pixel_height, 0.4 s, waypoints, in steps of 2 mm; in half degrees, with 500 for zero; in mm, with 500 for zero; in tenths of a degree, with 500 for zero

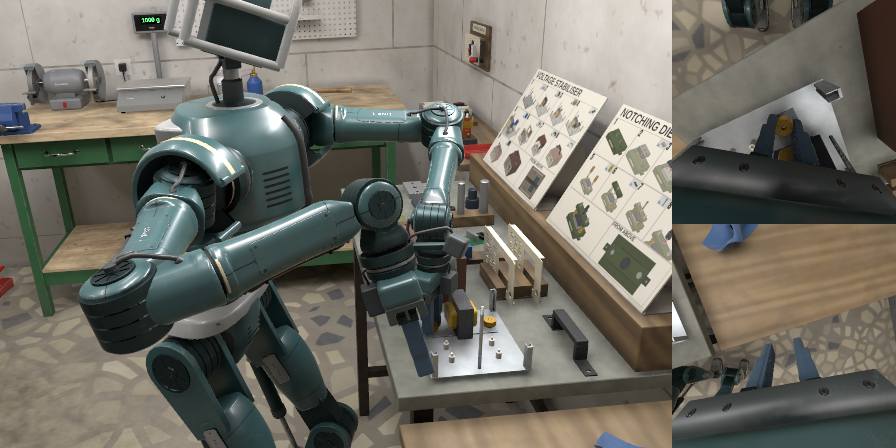R 88 472 681, 28 94 -20, 0 -21 -98, 27. L 152 645 1046, 1 100 -1, 56 0 83, 21. Base. Camera 1524, -2 38 92, 100 4 0

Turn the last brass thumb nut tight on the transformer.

R421358526 L430322439500499500515 B500500500
